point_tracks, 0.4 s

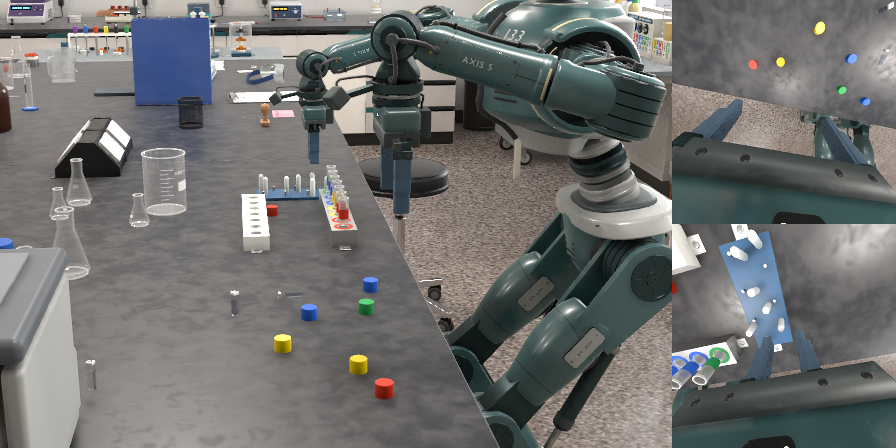R -50 -153 2310, 1 96 29, -10 -29 95, 31. L 79 -43 1375, 0 95 30, -9 -30 95, 110. Base. Camera 613, 0 -96 -29
0: (312.0, 103.1, 2.275)
1: (313.7, 158.1, 2.286)
2: (311.9, 153.0, 2.334)
10: (395.2, 102.8, 1.339)
11: (386.7, 178.6, 1.436)
12: (400.9, 204.4, 1.313)
base: (0.000, 0.000, 0.000)

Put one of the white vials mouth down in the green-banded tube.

0: (311.0, 112.2, 2.277)
1: (312.5, 166.6, 2.292)
2: (311.0, 162.3, 2.332)
10: (395.3, 102.7, 1.339)
11: (386.8, 178.5, 1.436)
12: (401.0, 204.3, 1.313)
